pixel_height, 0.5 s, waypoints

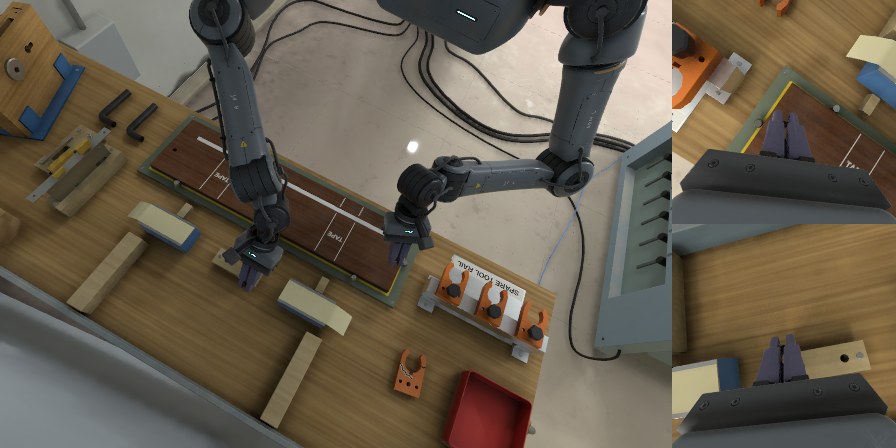R -117 783 198, -28 82 -49, -87 -1 49, 8. L 229 747 258, -1 90 -44, -100 0 4, 8. Base. Camera 812, 10 90 41, 99 -11 0

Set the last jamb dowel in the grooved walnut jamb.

R234266088499501500492 L395257065500500500492 B500500500
